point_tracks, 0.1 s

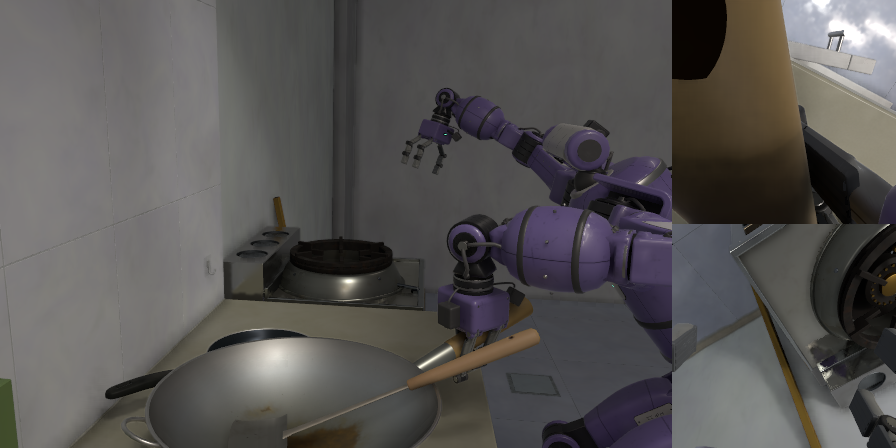R 294 -184 2015, -33 93 15, -72 -14 -68, 128. L 226 264 992, 3 97 23, 51 19 -84, 0. Camera 532, 1 -98 -20
0: (433.7, 135.3, 1.997)
1: (434.5, 173.3, 2.065)
2: (407.4, 164.5, 1.965)
10: (471.5, 313.5, 0.964)
11: (474.1, 383.0, 0.984)
12: (465.8, 378.1, 1.000)

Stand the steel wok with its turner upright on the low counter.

0: (433.8, 135.3, 1.998)
1: (434.6, 173.3, 2.066)
2: (407.6, 164.4, 1.966)
10: (476.2, 319.8, 0.973)
11: (472.4, 390.2, 0.986)
12: (464.2, 385.1, 1.003)
